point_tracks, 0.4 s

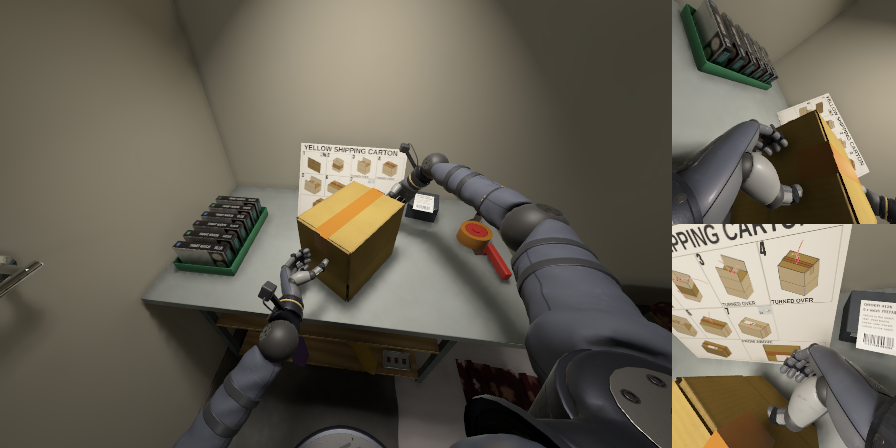R 161 -70 803, -73 63 26, 25 -12 96, 50, tips 15 14 124, 21 79 125, 4 79 125, -12 79 121, -28 81 109. L -57 91 596, 67 -49 57, 72 23 -65, 60, tips 15 -10 124, 21 -84 125, 4 -85 125, -13 -85 122, -27 -87 109. Base. Head -19 41. Camera 1397, 0 -75 -66
0: (407.2, 180.8, 0.771)
1: (379.4, 203.9, 0.769)
2: (380.4, 203.3, 0.836)
3: (0.015, 0.014, 0.124)
4: (0.021, 0.079, 0.125)
5: (0.004, 0.079, 0.125)
6: (-0.012, 0.079, 0.121)
7: (-0.028, 0.081, 0.109)
10: (277.1, 286.1, 0.529)
11: (324.0, 262.2, 0.570)
12: (304.2, 252.3, 0.622)
13: (0.015, -0.010, 0.124)
14: (0.021, -0.084, 0.125)
15: (0.004, -0.085, 0.125)
16: (-0.013, -0.085, 0.122)
17: (-0.027, -0.087, 0.109)
base: (0.000, 0.000, 0.000)
head: (-0.331, 0.722)

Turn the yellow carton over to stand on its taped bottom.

0: (406.9, 180.9, 0.771)
1: (379.0, 204.0, 0.769)
2: (380.1, 203.4, 0.836)
10: (278.3, 286.6, 0.529)
11: (324.8, 262.0, 0.571)
12: (304.8, 252.2, 0.623)
13: (0.015, -0.009, 0.124)
